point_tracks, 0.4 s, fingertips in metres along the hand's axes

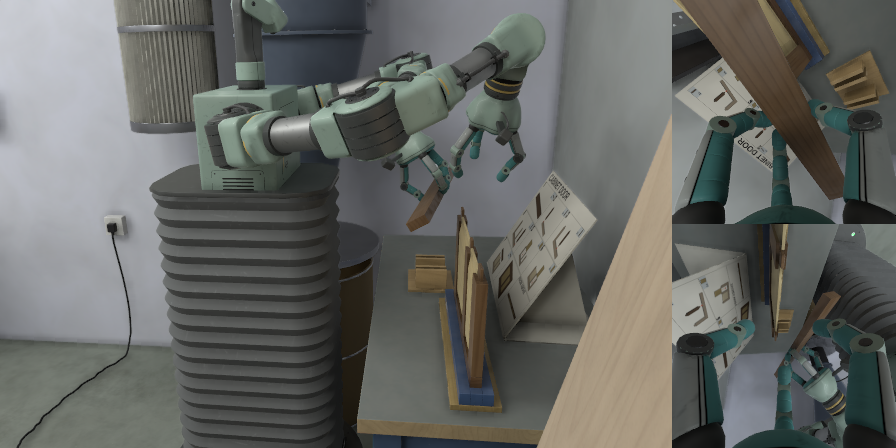R 266 -109 1036, -8 76 64, -84 -40 37, 74, tips 0 -45 146, 39 22 147, -39 23 147. L 231 -75 1253, 52 85 12, -79 43 43, 34, tips 0 37 146, 13 -14 143, -13 -14 143. Base. Camera 600, -2 -95 -31
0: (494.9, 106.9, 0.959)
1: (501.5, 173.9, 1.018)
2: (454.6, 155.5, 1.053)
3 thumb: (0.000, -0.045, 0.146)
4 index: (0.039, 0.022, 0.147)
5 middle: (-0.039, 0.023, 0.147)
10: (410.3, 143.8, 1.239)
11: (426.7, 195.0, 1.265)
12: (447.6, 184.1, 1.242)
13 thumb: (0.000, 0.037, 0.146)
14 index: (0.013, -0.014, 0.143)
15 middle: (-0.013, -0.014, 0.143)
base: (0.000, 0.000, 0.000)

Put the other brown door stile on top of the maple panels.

0: (495.2, 106.6, 0.959)
1: (501.8, 173.6, 1.018)
2: (454.7, 155.1, 1.053)
3 thumb: (0.000, -0.046, 0.146)
10: (411.1, 147.6, 1.184)
11: (446.8, 192.1, 1.182)
12: (459.3, 179.0, 1.163)
13 thumb: (0.000, -0.002, 0.127)
14 index: (0.014, 0.012, 0.136)
15 middle: (-0.012, 0.013, 0.135)
